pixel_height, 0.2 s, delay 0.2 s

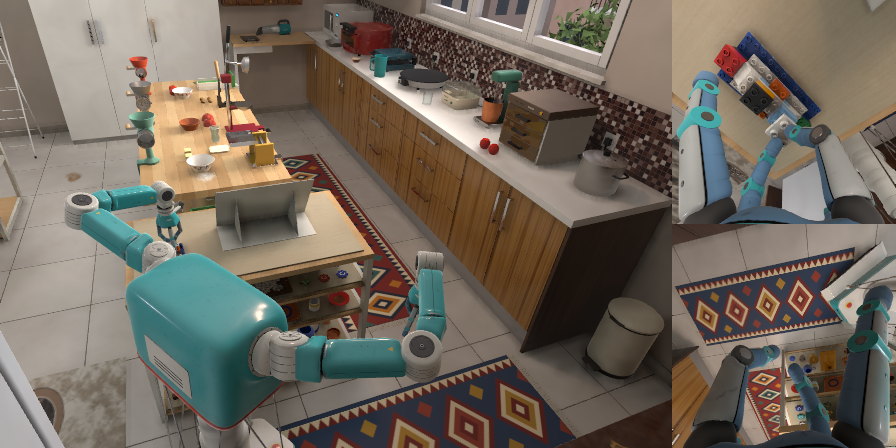R 291 1001 980, 0 100 1, -82 -1 57, 17, tips 0 -16 123, 95 0 110, 0 15 123, -96 0 108. L -609 1065 1432, -2 100 1, 91 1 42, 8, tips 0 10 123, 85 0 117, 0 -11 123, -85 0 116. Base. Camera 1202, 2 56 83, 100 -4 0

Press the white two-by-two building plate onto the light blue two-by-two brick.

R418316201500500500500t500499499i502500498m500500499r500500500 L170240128500500500492t500496499i500500500m500506497r499500500 B500500500
